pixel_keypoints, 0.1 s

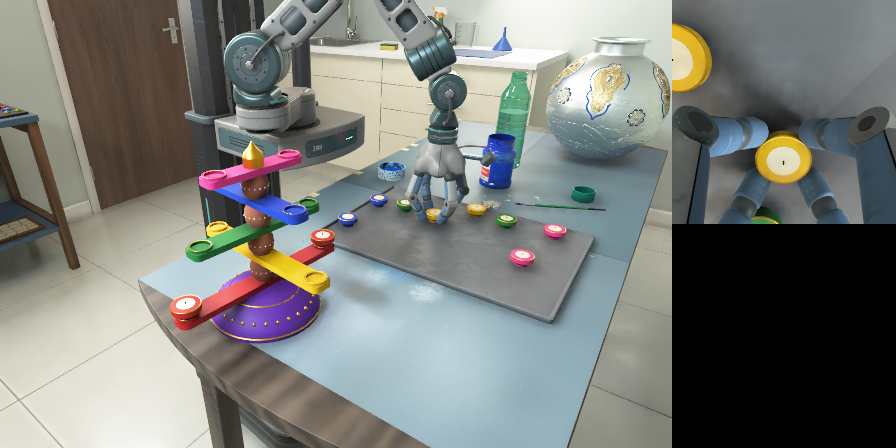R 219 -28 1015, 1 90 44, -96 13 -25, 40, tips 0 -30 157, 29 0 157, 0 29 158, -29 0 158. Base. Camera 458, -1 -89 -45

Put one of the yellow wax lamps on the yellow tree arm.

R603402500607478498589481502t500506498i494500497m500490496r507500497 B500500500
